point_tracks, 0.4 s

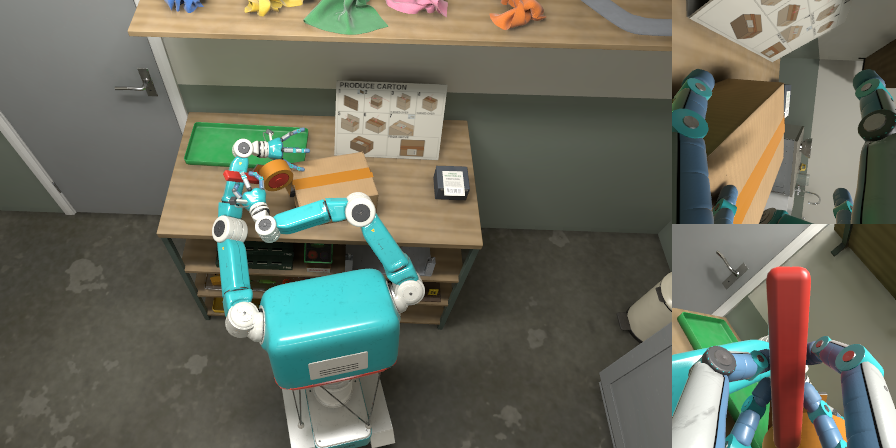R -302 -152 1714, -43 -79 44, 90 -41 13, 27, tips 0 -17 121, 23 0 122, 0 24 121, -18 0 123. L -124 -268 1895, 95 -3 31, 2 -99 -17, 126, tips 0 72 124, 73 0 123, 0 -69 125, -73 0 123. Base. Camera 1642, 0 -54 -84
0: (256.2, 205.0, 1.661)
1: (236.3, 179.5, 1.711)
2: (249.7, 173.7, 1.717)
3: (0.000, -0.017, 0.121)
4: (0.023, 0.000, 0.122)
5: (0.000, 0.024, 0.121)
6: (-0.018, 0.000, 0.123)
10: (267.9, 148.7, 1.858)
11: (300.9, 128.7, 1.883)
12: (300.5, 169.3, 1.908)
13: (0.000, 0.072, 0.124)
14: (0.073, 0.000, 0.123)
15: (0.000, -0.069, 0.125)
16: (-0.073, 0.000, 0.123)
base: (0.000, 0.000, 0.000)

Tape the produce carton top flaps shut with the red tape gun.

0: (256.5, 204.5, 1.661)
1: (238.9, 178.2, 1.713)
2: (248.0, 174.1, 1.716)
3: (-0.001, 0.007, 0.106)
4: (-0.018, 0.003, 0.089)
5: (-0.003, -0.017, 0.087)
6: (0.021, 0.003, 0.088)
10: (268.7, 149.9, 1.867)
11: (301.7, 130.3, 1.893)
12: (300.8, 170.7, 1.918)
13: (0.000, 0.073, 0.124)
14: (0.072, 0.000, 0.123)
15: (0.000, -0.096, 0.108)
16: (-0.073, 0.000, 0.124)
